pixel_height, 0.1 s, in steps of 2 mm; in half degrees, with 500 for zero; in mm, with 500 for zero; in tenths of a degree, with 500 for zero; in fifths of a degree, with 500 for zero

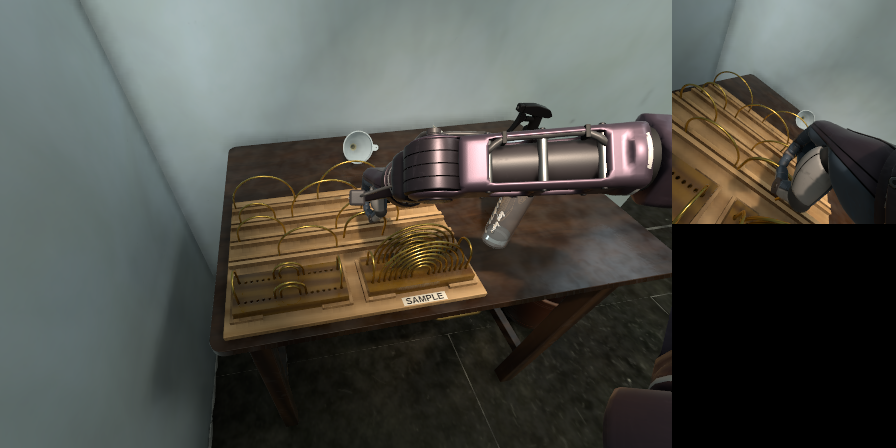R 53 367 383, -13 99 7, -18 -9 98, 0, tips 15 32 90, 16 42 92, 6 38 52, -8 35 47, -18 34 43. Base. Head -12 46. Camera 1245, 0 72 70, 100 0 0

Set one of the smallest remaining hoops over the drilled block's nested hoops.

R337216444500500500500t501511494i502490494m500500500r500500500l500500500 B500500500 E500500
